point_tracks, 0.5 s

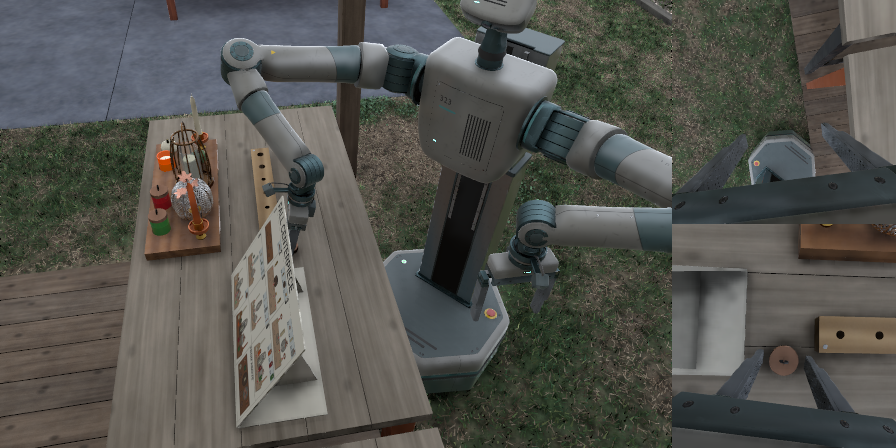R -130 54 1433, -22 70 67, -6 -70 71, 70. L 372 188 1135, 0 73 69, -99 11 -11, 128. Base. Camera 1065, 2 -72 -70
0: (295.2, 211.2, 1.352)
1: (287.6, 254.5, 1.401)
2: (288.0, 230.9, 1.465)
10: (517.8, 272.6, 1.053)
11: (472.3, 313.1, 1.127)
12: (536.6, 304.8, 1.143)
base: (0.000, 0.000, 0.000)

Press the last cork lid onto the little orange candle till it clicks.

0: (295.7, 212.6, 1.356)
1: (288.0, 255.9, 1.405)
2: (288.3, 232.3, 1.469)
10: (518.2, 272.3, 1.053)
11: (472.8, 312.8, 1.128)
12: (537.1, 304.4, 1.143)
